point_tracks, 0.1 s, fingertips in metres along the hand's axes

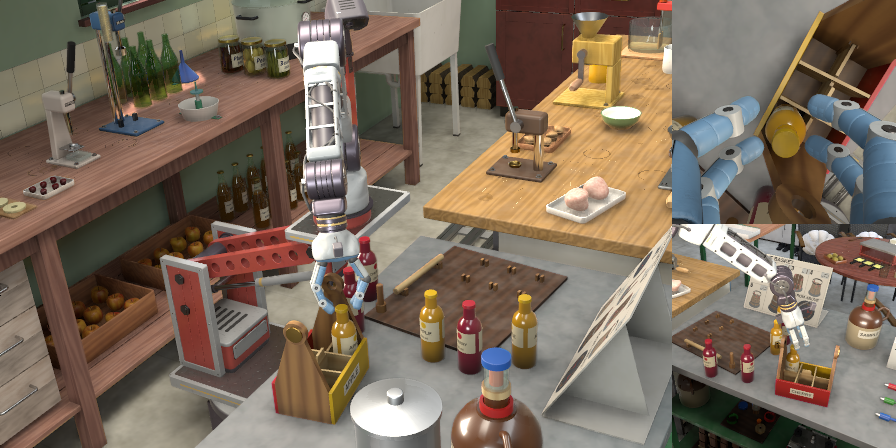R 13 158 1756, 13 98 14, -99 14 -9, 36, tips 18 -26 147, 18 26 147, -18 25 147, -18 -26 146. Base. Camera 1110, -8 -89 -44
0: (333.8, 243.3, 1.739)
1: (355.1, 299.5, 1.759)
2: (327.6, 303.7, 1.754)
3 thumb: (0.018, -0.026, 0.147)
4 index: (0.018, 0.026, 0.147)
5 middle: (-0.018, 0.025, 0.147)
6 ring: (-0.018, -0.026, 0.146)
base: (0.000, 0.000, 0.000)

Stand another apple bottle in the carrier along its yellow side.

0: (346.5, 230.7, 1.724)
1: (369.3, 287.1, 1.743)
2: (341.4, 292.2, 1.736)
3 thumb: (0.018, -0.027, 0.147)
5 middle: (-0.018, 0.026, 0.147)
6 ring: (-0.018, -0.027, 0.147)
